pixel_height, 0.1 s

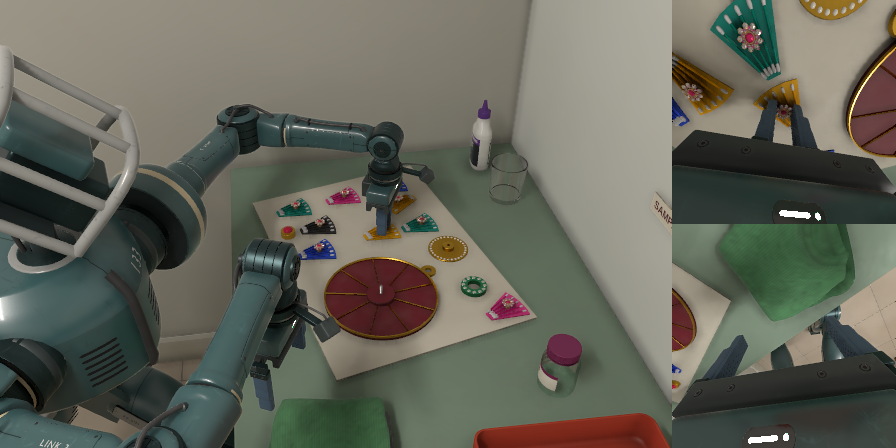R -102 811 684, 0 100 0, -33 0 -94, 110. L 74 938 1181, -1 100 -1, -33 -1 -94, 21. Base. Camera 963, -2 62 79, 100 3 0

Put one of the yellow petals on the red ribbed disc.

L383223028500500500498 B500500500
